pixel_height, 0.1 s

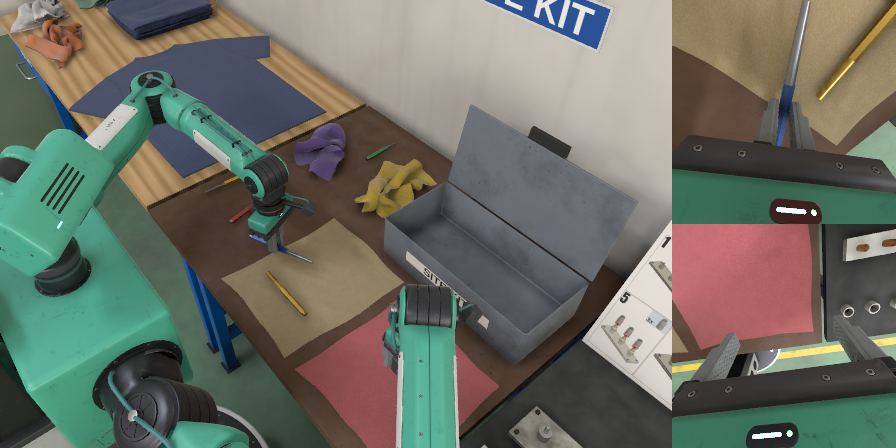R 113 857 463, 0 100 0, 62 0 -78, 110. L -158 957 874, 0 100 1, -49 0 -87, 13. Base. Camera 1012, -1 71 70, 100 2 0

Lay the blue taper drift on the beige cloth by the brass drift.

R413384155500500500500 L278253055500515499495 B500500500
